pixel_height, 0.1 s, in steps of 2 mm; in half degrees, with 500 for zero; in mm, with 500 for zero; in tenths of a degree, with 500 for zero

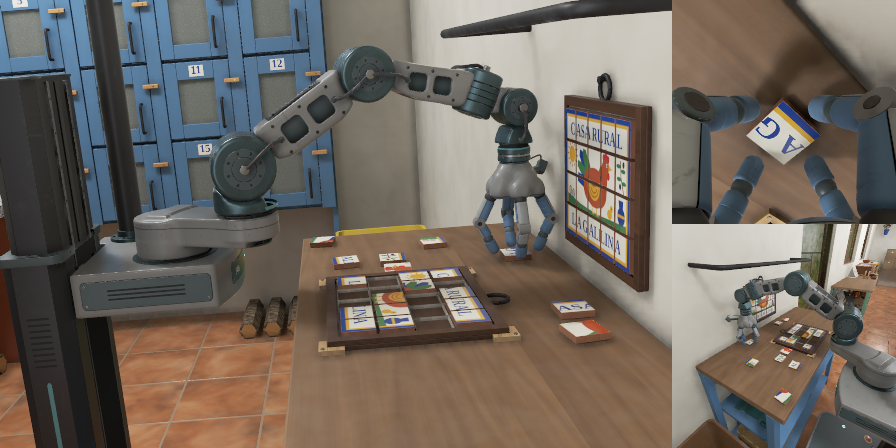R 317 376 1358, 0 100 0, -1 0 -100, 64, tips 0 -41 158, 42 0 158, 0 41 158, -41 0 157. Base. Camera 1224, -2 22 97, 100 8 0

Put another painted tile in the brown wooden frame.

R515244423500500500501t500500500i500500500m500500500r500500500 B500500500
